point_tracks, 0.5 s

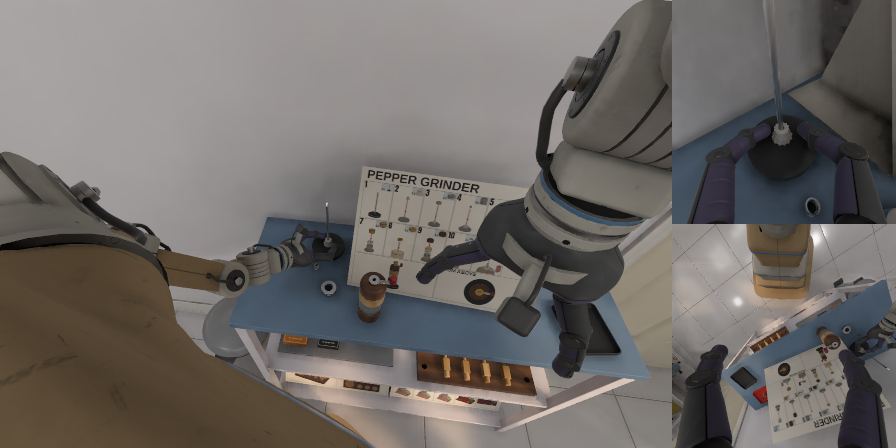R 156 93 324, 0 65 76, -75 -50 43, 126, tips 0 -74 146, 0 74 147. L -23 48 852, 65 -19 73, 69 55 -47, 31, tips 0 24 146, 0 -23 146. Base. Head 41 49. Camera 712, 0 -65 -76
0: (547.0, 242.5, 0.234)
1: (563.7, 363.0, 0.293)
2: (425.2, 273.5, 0.356)
3: (0.000, -0.074, 0.146)
4: (0.000, 0.074, 0.147)
10: (293.0, 252.4, 0.764)
11: (333.0, 246.3, 0.840)
12: (320.2, 235.4, 0.864)
13: (0.000, 0.024, 0.146)
14: (0.000, -0.023, 0.146)
base: (0.000, 0.000, 0.000)
head: (0.718, 0.856)

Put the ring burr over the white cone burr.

0: (546.6, 242.5, 0.234)
1: (563.6, 363.1, 0.293)
2: (425.0, 273.6, 0.356)
10: (278.1, 276.2, 0.702)
11: (327.0, 272.4, 0.771)
12: (306.2, 252.2, 0.809)
13: (0.000, 0.039, 0.146)
14: (0.000, -0.038, 0.146)
